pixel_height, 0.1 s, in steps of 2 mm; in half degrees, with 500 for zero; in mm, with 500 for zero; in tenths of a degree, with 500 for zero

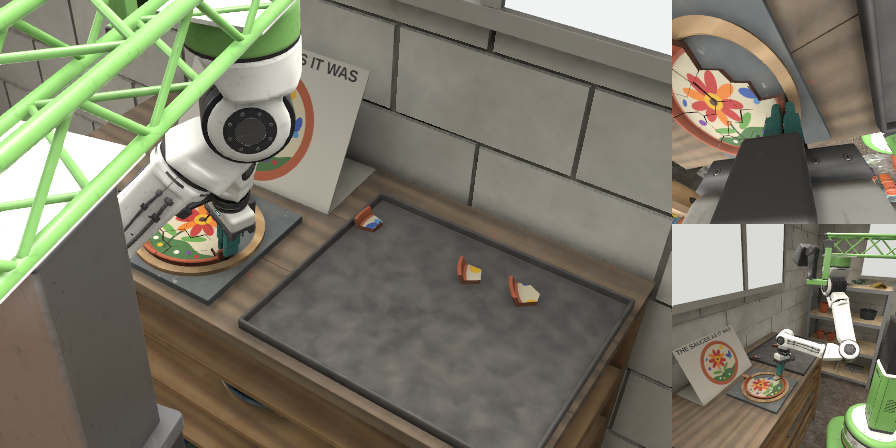R -193 1064 1235, -11 98 15, 58 19 -79, 7. Base. Camera 1970, 0 63 77, 100 -1 0

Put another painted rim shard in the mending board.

R226247451503500503493
